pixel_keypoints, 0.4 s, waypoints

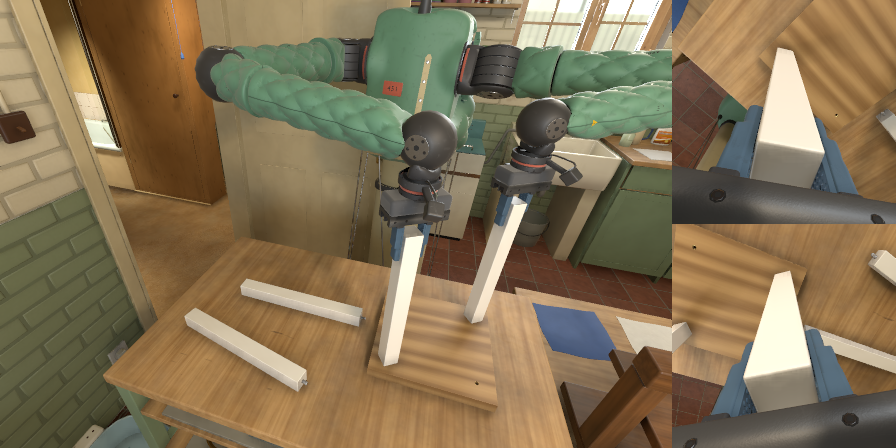R 132 51 606, -3 85 53, -96 12 -25, 36. L 382 -13 722, -3 85 52, -96 13 -26, 36. Camera 700, 3 -85 -53

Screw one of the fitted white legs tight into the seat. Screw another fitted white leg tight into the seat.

R579454499574541485564538515 L688414499665489513674491486
